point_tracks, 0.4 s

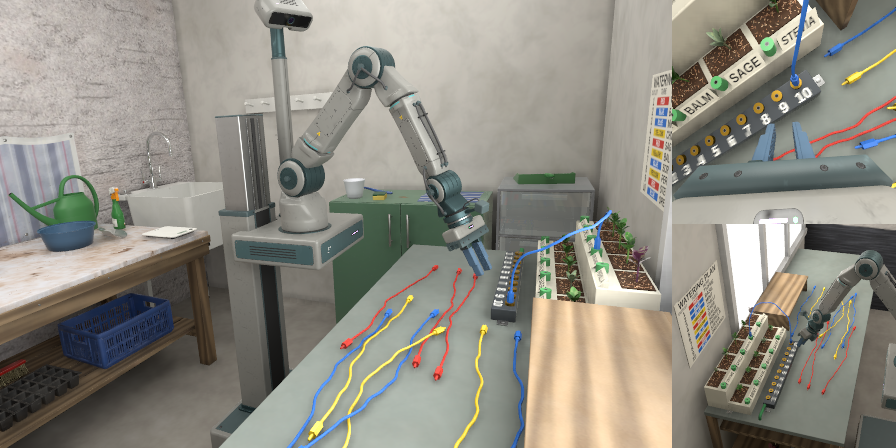R 362 109 1081, 43 90 -2, -76 35 -55, 24. Base. Camera 472, -6 -97 -23
0: (460.3, 223.2, 1.084)
1: (486.5, 263.6, 1.093)
2: (476.3, 270.7, 1.069)
base: (0.000, 0.000, 0.000)

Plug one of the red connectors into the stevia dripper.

0: (464.3, 220.3, 1.092)
1: (485.6, 260.0, 1.118)
2: (472.8, 267.4, 1.104)
